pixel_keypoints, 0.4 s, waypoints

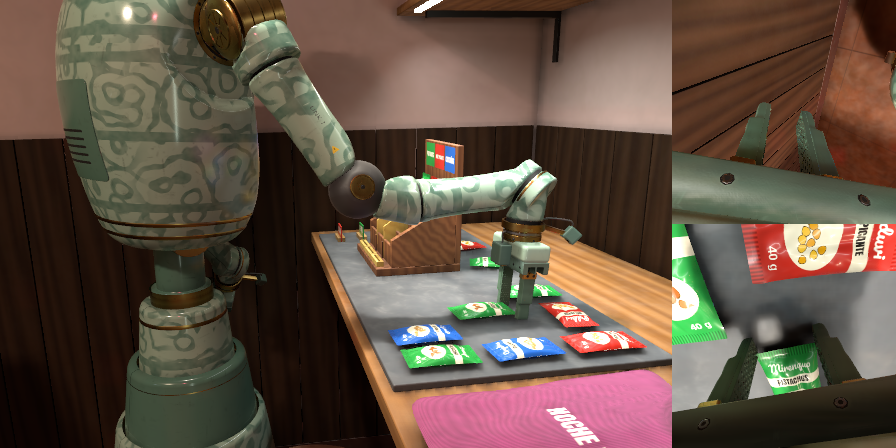R 309 143 933, -6 98 21, 19 21 -96, 53. L -303 227 1434, -23 66 71, -4 73 -68, 26. Base. Camera 1179, -2 -98 -22

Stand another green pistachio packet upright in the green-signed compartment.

R619416576627502569641511578 L391586500 B500500500
